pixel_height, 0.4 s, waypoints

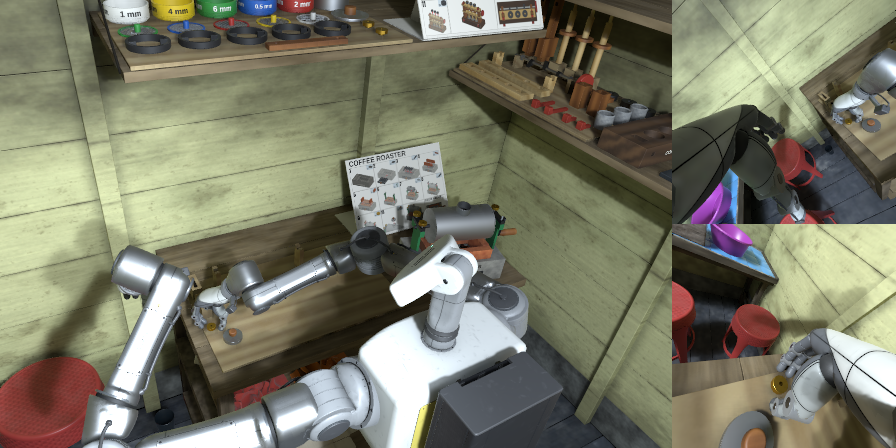R -285 1176 1123, 0 100 0, -96 0 28, 40, tips 14 22 134, 26 78 135, 7 79 135, -11 43 71. L -365 881 879, 0 100 0, 49 0 -87, 104, tips 9 10 133, 25 -112 135, 7 -113 135, -11 -113 131. Base. Camera 1202, 4 58 82, 100 -7 0

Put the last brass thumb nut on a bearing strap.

R210324026500500500488t501506500i500492500m500493500r500500500 L145308321500500500500 B500500500
